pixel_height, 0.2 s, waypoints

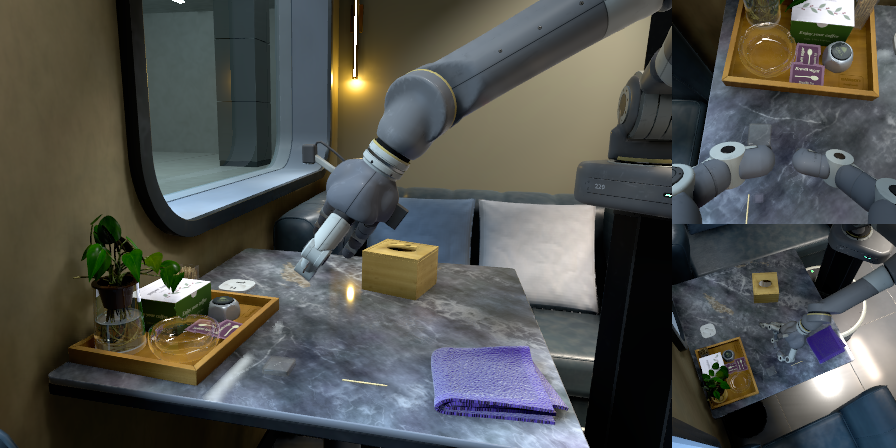R -35 212 670, -54 83 12, 23 0 97, 14, tips 0 -20 158, 30 125 157, 0 17 160, -30 125 157. Camera 354, 0 21 98, 100 -1 0

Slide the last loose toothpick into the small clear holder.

R326292113494500475499t500501499i500500500m500500500r500499501
